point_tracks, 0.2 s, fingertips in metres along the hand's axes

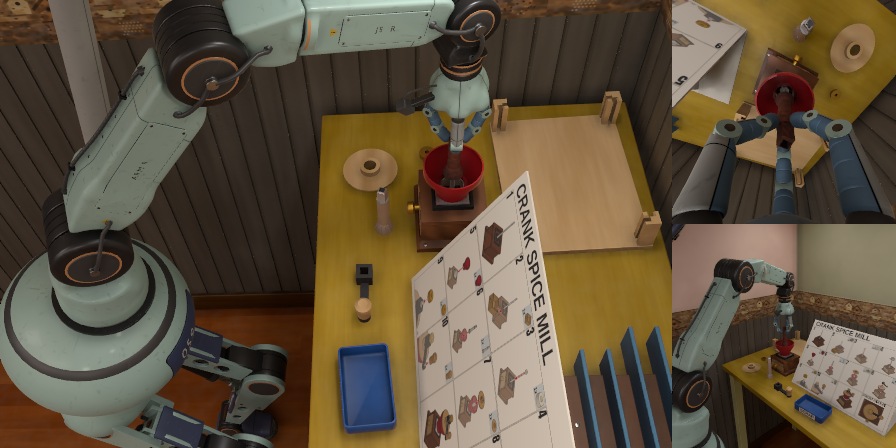R 188 -134 1202, 8 58 81, 10 -81 57, 15, tips 0 -15 146, 14 8 146, -13 7 146. Base. Camera 1925, -8 -58 -81
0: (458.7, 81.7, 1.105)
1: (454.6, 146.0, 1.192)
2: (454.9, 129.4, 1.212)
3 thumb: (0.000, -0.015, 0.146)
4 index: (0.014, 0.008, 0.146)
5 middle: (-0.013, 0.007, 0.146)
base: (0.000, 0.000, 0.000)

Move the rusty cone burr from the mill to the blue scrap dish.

0: (459.7, 66.7, 1.081)
1: (455.5, 129.8, 1.173)
2: (455.6, 120.2, 1.184)
3 thumb: (0.000, -0.004, 0.140)
4 index: (0.000, 0.000, 0.138)
5 middle: (0.001, -0.001, 0.137)
